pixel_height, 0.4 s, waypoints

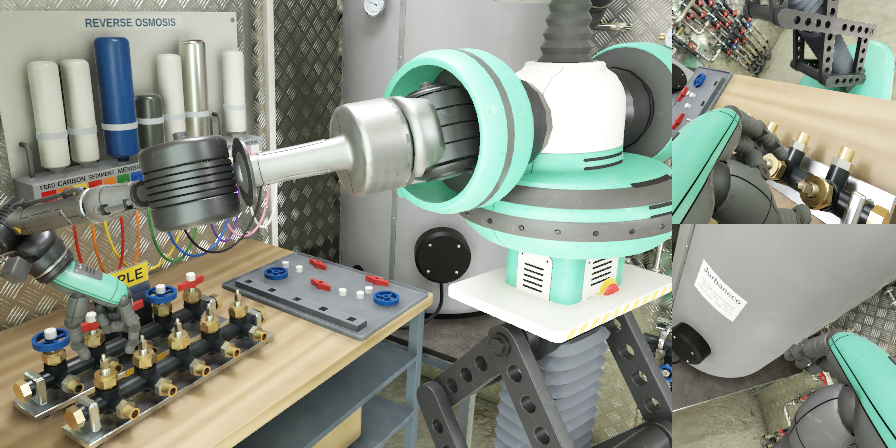R 449 111 1271, 0 100 -1, -13 1 99, 96, tips 15 -12 123, 21 106 124, 4 106 125, -13 107 122, -28 104 102. L -330 472 809, 0 100 0, -95 0 -30, 29, tips 15 -16 124, 15 -77 125, 6 -43 74, -10 -40 66, -21 -39 60. Base. Camera 597, 0 32 95, 100 -1 0

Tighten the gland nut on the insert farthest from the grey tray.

R561071486 L105370089501492501501t500500500i500500500m500500500r500500499l501500500
